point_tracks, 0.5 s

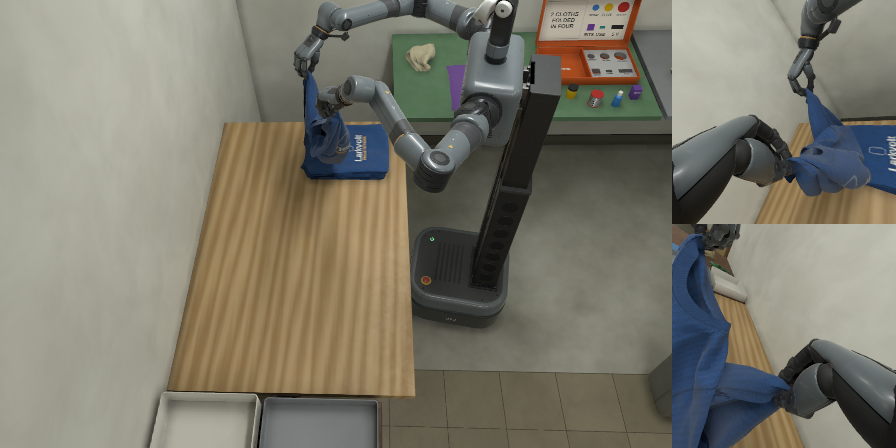R -103 -545 2034, -9 66 75, -75 45 -49, 3, tips 14 37 124, 24 56 125, 6 57 126, -13 49 121. L -12 -363 1817, -6 51 86, 72 61 -32, 0, tips 18 -46 123, 25 -62 122, 6 -55 127, -13 -54 121. Base. Camera 1758, -5 -58 -81
0: (308.4, 43.2, 1.944)
1: (309.0, 71.9, 2.040)
2: (304.3, 73.9, 2.029)
3: (0.014, 0.037, 0.124)
4: (0.024, 0.056, 0.125)
5: (0.006, 0.057, 0.126)
6: (-0.013, 0.049, 0.121)
10: (333.5, 84.3, 1.714)
11: (333.7, 112.9, 1.814)
12: (329.2, 109.5, 1.820)
13: (0.018, -0.046, 0.123)
14: (0.025, -0.062, 0.122)
15: (0.006, -0.055, 0.127)
16: (-0.013, -0.054, 0.121)
base: (0.000, 0.000, 0.000)

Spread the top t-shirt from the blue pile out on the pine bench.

0: (319.0, 19.2, 1.928)
1: (316.1, 49.1, 2.022)
2: (311.0, 49.6, 2.014)
3: (0.020, 0.067, 0.110)
4: (0.023, 0.039, 0.118)
5: (0.006, 0.045, 0.121)
10: (325.4, 89.0, 1.679)
11: (323.1, 116.4, 1.781)
12: (317.9, 113.2, 1.784)
13: (0.021, -0.072, 0.110)
14: (0.025, -0.055, 0.120)
15: (0.006, -0.041, 0.120)
